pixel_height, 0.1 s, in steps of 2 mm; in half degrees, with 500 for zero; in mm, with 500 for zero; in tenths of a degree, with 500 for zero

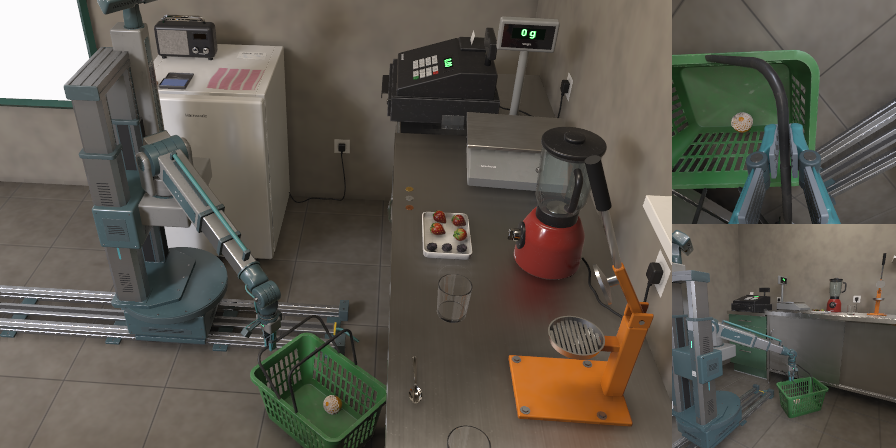R -217 1692 1618, 0 100 0, -72 0 69, 10. Base. Camera 2053, 0 59 81, 100 0 0

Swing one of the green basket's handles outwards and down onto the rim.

R263349154500499501498 B500500500
